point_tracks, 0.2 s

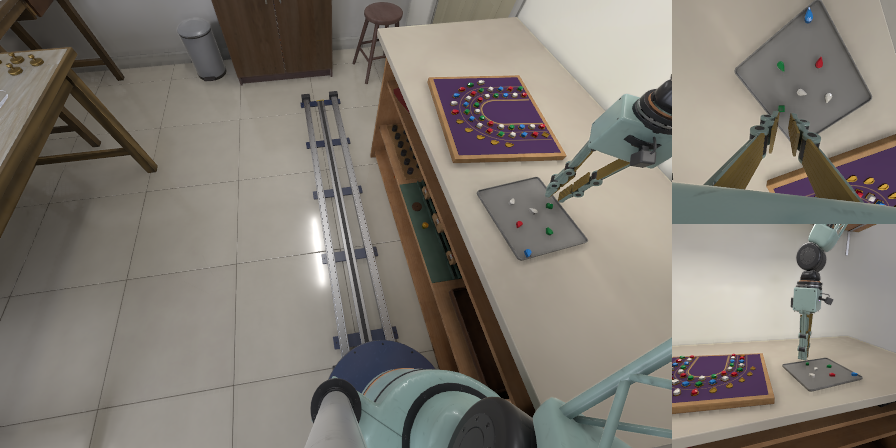R 587 -88 692, 1 45 89, -87 -44 23, 21. Base. Camera 625, 0 -47 -88
0: (600.3, 158.8, 0.585)
1: (567.9, 192.7, 0.688)
2: (551.4, 186.4, 0.697)
base: (0.000, 0.000, 0.000)

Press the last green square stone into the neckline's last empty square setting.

0: (599.5, 167.2, 0.584)
1: (567.5, 199.8, 0.687)
2: (550.8, 194.7, 0.694)
